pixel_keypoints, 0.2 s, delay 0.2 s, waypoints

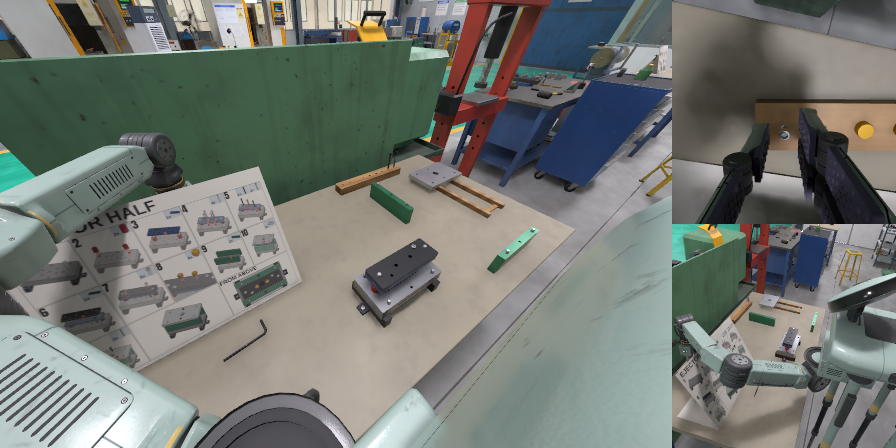R -385 30 628, 1 74 67, 71 -47 52, 23. Base. Camera 504, 0 -74 -67

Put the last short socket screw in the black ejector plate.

R343465505356522506372511505 B500500500
